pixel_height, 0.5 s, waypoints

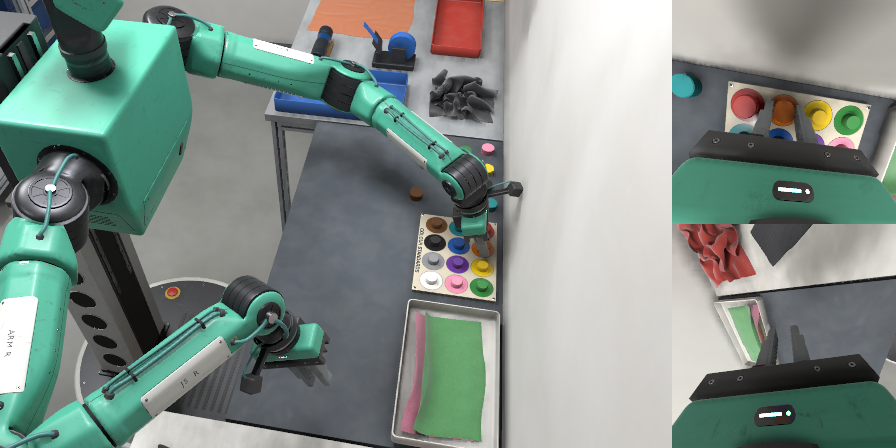R -35 940 493, 42 91 -7, -89 42 16, 20. L 321 1066 880, 34 94 -6, -18 0 -98, 31. Base. Camera 1092, 0 75 66, 100 0 0

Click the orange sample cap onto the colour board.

R317377151 L483243027500500500494 B500500500
